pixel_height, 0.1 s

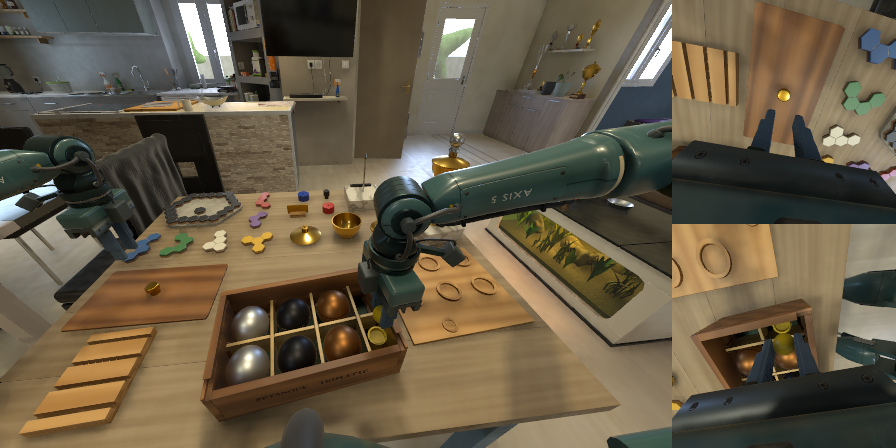R 80 351 240, 0 100 -1, 23 -1 -97, 28. L -464 334 384, -1 100 0, -10 0 100, 26. Base. Camera 487, 0 57 82, 100 0 0

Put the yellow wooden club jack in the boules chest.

R381312126500500500490 L124248153 B500500500
